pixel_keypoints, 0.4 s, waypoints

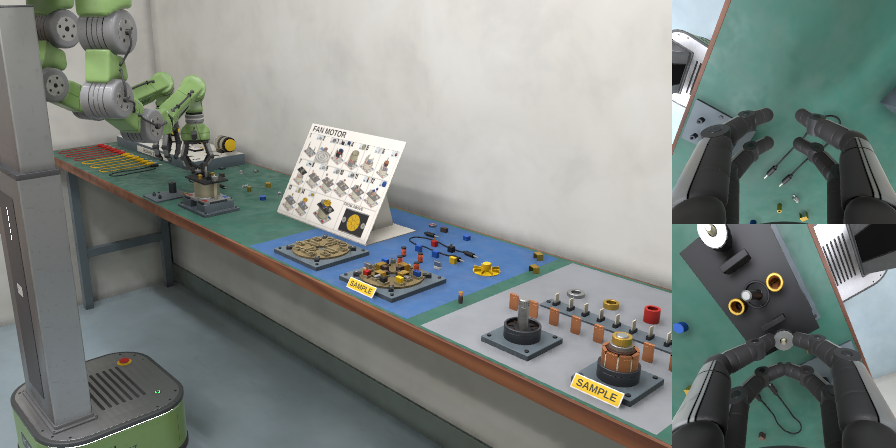R -450 -182 2309, 1 96 29, -99 6 -16, 14, tips 18 -15 146, 18 15 146, -18 5 142, -18 -5 142. L -603 -244 2549, 1 95 30, 32 -29 90, 23, tips 19 19 146, 18 -20 146, -18 -19 146, -18 19 146. Base. Camera 641, -2 -95 -30

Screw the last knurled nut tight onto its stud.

R360361500368414500355416500t500496500i500504500m500504500r500496500 L330348500335396498331399502t501500500i500500500m500500500r500500500 B500500500
